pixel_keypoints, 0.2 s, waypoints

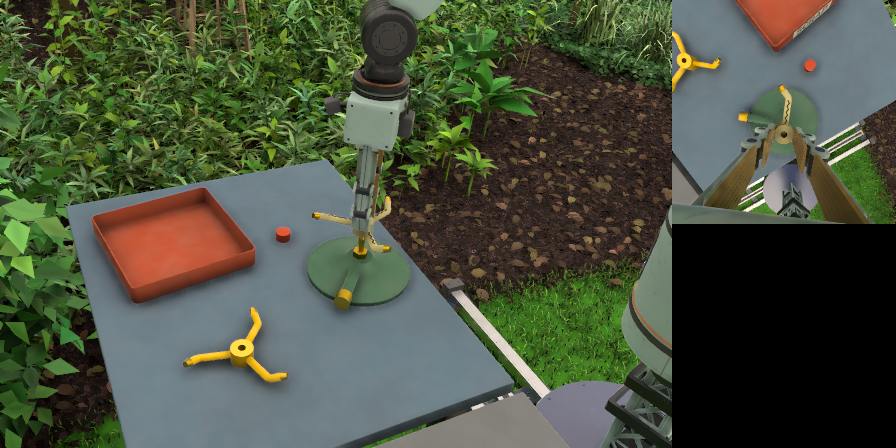R 51 -23 1209, -8 80 59, 25 -56 79, 36. Base. Camera 833, 7 -80 -59

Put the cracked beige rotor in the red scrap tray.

R517365483508464486515442482 B500500500
